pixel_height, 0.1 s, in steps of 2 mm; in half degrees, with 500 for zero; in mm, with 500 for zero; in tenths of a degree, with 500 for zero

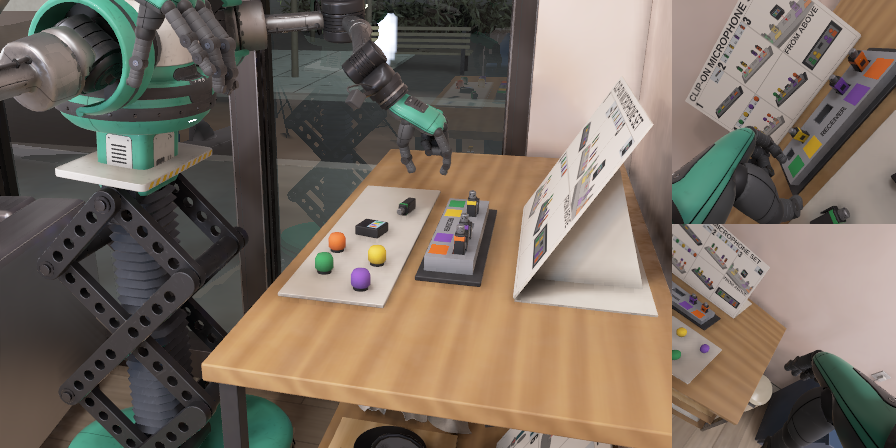R -176 113 795, 0 100 0, 96 0 -28, 96, tips 15 -12 123, 21 106 124, 4 106 125, -13 107 122, -28 104 102. L 164 345 1249, 14 97 20, -91 4 41, 29, tips 15 -16 124, 15 -77 125, 6 -44 74, -10 -40 66, -22 -39 59. Base. Camera 1312, 0 34 94, 100 1 0

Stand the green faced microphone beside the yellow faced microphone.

R180078599 L418170478519502493499t500500500i500500500m500500500r500500500l500501500 B500500500
